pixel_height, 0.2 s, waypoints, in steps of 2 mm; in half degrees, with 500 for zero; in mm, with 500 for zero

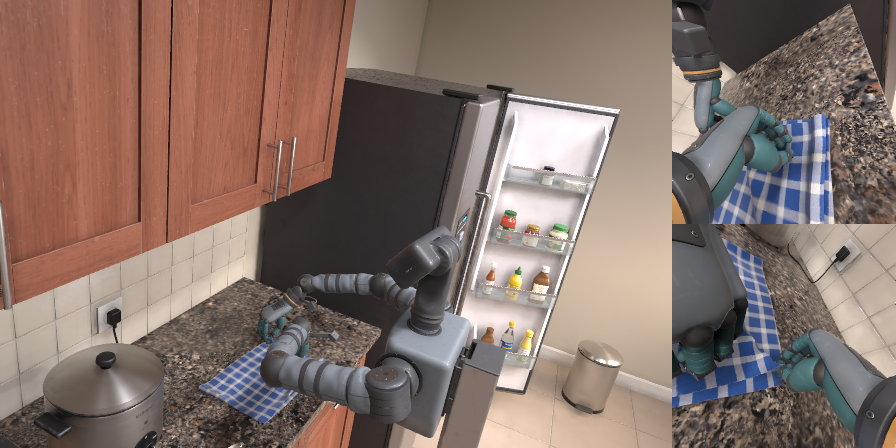R -86 959 1405, -5 100 -3, -90 -6 -44, 0, tips 16 48 121, 21 55 125, 4 53 124, -13 50 122, -27 52 109. L 19 958 1308, 0 100 5, 3 5 -100, 8, tips 14 -36 124, 21 -59 125, 4 -58 125, -13 -60 122, -28 -61 109. Camera 1886, 5 35 94, 99 -14 0

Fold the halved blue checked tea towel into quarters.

R269339462500500500500t504527483i498479490m500493496r500500500l500500500 L301361463500500500501t501500500i500500501m500500500r500500500l500500500
